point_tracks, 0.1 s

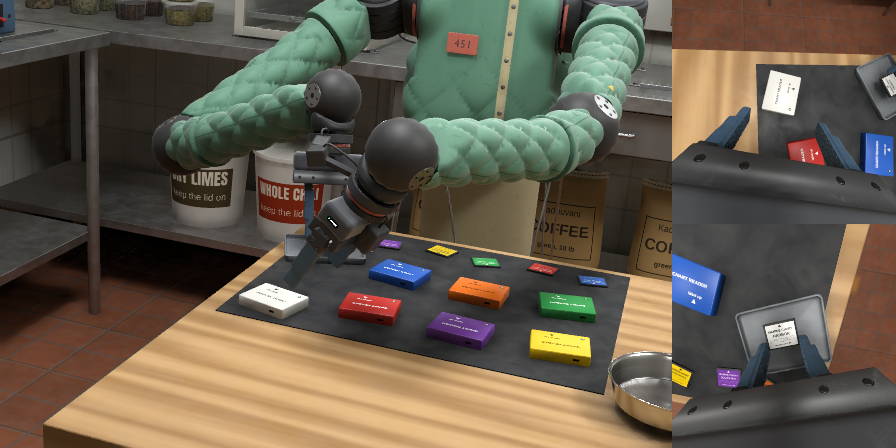R -16 10 1554, -5 99 8, -100 -5 -7, 42. L -25 56 1297, -50 67 55, 56 -23 79, 90. Camera 542, 7 -95 -32
0: (328.9, 153.0, 1.543)
1: (344.5, 230.4, 1.556)
2: (305.1, 228.5, 1.551)
10: (362.7, 203.5, 1.231)
11: (339.1, 255.1, 1.341)
12: (290.5, 277.2, 1.254)

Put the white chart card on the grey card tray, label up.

0: (328.7, 160.4, 1.541)
1: (340.4, 237.2, 1.559)
2: (307.4, 235.5, 1.555)
10: (394.1, 187.6, 1.222)
11: (368.8, 239.9, 1.335)
12: (319.0, 263.1, 1.241)
